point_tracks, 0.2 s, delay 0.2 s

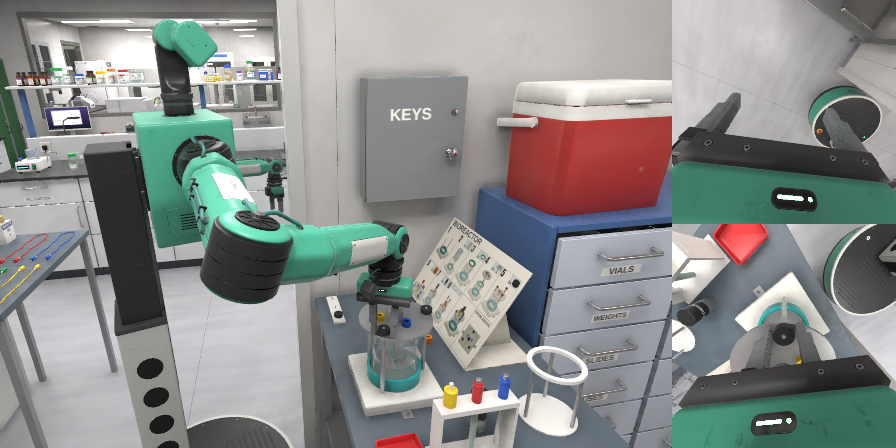R 104 227 909, 2 94 35, -96 -8 27, 32. L -272 -62 1924, 2 94 35, 44 30 -84, 110. Base. Camera 736, -2 -94 -35
0: (383.9, 278.3, 0.867)
1: (394.6, 329.4, 0.902)
2: (371.1, 325.9, 0.916)
10: (274.0, 184.2, 1.883)
11: (280.4, 213.5, 1.869)
12: (271.3, 205.7, 1.979)
base: (0.000, 0.000, 0.000)

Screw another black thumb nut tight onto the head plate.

0: (383.7, 277.7, 0.868)
1: (394.1, 323.1, 0.923)
2: (370.6, 331.2, 0.896)
10: (274.0, 184.2, 1.883)
11: (280.4, 213.6, 1.870)
12: (271.3, 205.8, 1.980)
